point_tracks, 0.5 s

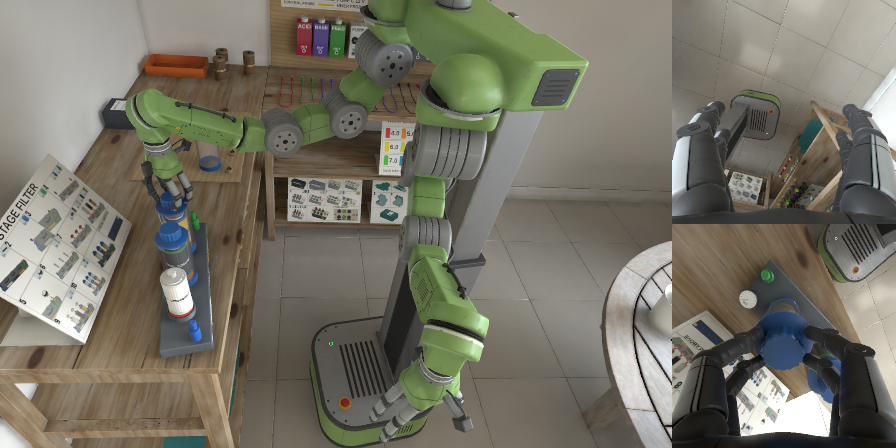R -427 -66 1107, -8 73 68, 85 40 -33, 44, tips 18 -30 147, 18 30 147, -18 30 146, -18 -29 146. L 143 329 756, -8 73 68, -91 22 -34, 126, tips 18 74 147, 18 -74 147, -18 -74 147, -18 74 147. Base. Camera 965, 8 -73 -68
0: (160.5, 159.0, 1.025)
1: (161.0, 192.8, 1.118)
2: (179.0, 202.2, 1.096)
3: (0.018, -0.030, 0.147)
4: (0.018, 0.030, 0.147)
5: (-0.018, 0.030, 0.146)
6: (-0.018, -0.029, 0.146)
10: (431.3, 376.5, 0.674)
11: (379.3, 424.9, 0.731)
12: (449.7, 394.4, 0.780)
13: (0.018, 0.074, 0.147)
14: (0.018, -0.074, 0.147)
15: (-0.018, -0.074, 0.147)
16: (-0.018, 0.074, 0.147)
base: (0.000, 0.000, 0.000)

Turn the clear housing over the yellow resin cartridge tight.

0: (160.4, 158.7, 1.025)
1: (157.5, 200.2, 1.095)
2: (181.9, 194.2, 1.119)
3: (0.018, -0.028, 0.147)
4: (0.018, 0.028, 0.147)
5: (-0.018, 0.028, 0.147)
6: (-0.018, -0.028, 0.147)
10: (431.1, 376.4, 0.674)
11: (379.1, 424.9, 0.731)
12: (449.6, 394.3, 0.780)
